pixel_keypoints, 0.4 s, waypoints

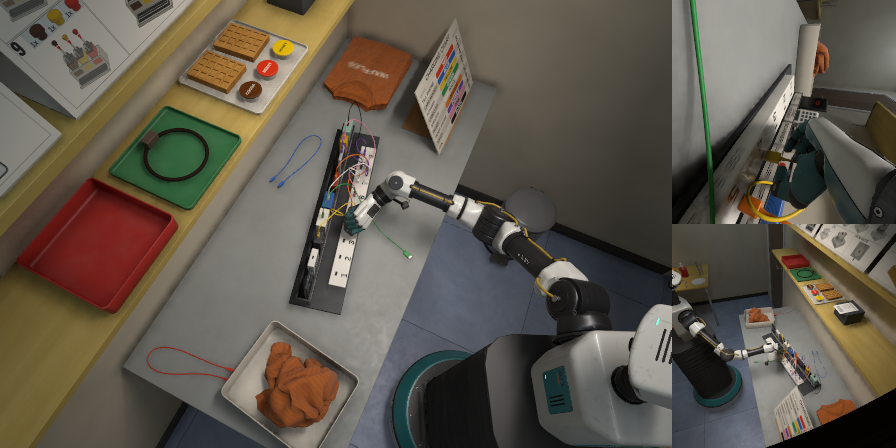R 29 -10 1440, -78 12 61, -22 87 -45, 11, tips 17 28 106, 17 66 108, 6 43 74, -10 40 66, -21 39 60. Base. Camera 1352, 2 -45 -89

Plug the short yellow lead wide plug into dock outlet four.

R536488501508491499506499502t501505500i501492500m500500500r500501500l500500500 B500500500
